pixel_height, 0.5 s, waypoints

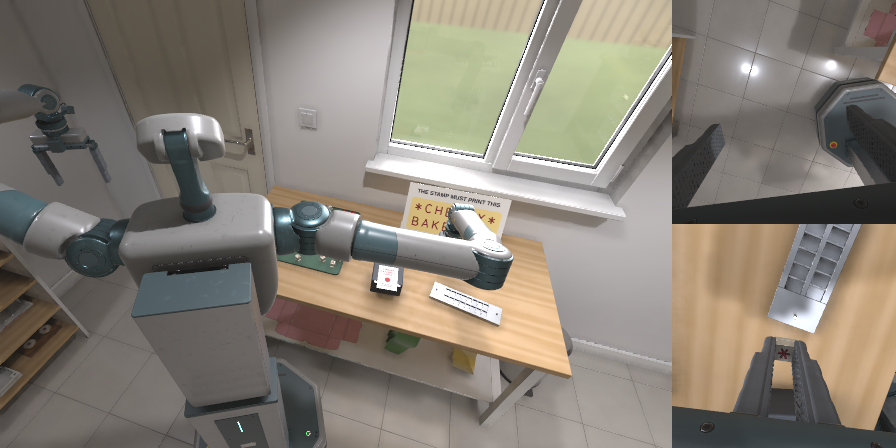R 438 966 836, -1 100 0, -27 0 -96, 18. L -783 655 893, 0 100 0, 98 0 18, 128. Base. Camera 1112, 3 67 74, 100 -4 0

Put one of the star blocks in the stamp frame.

R485291093500522499482 L083178457 B500500500
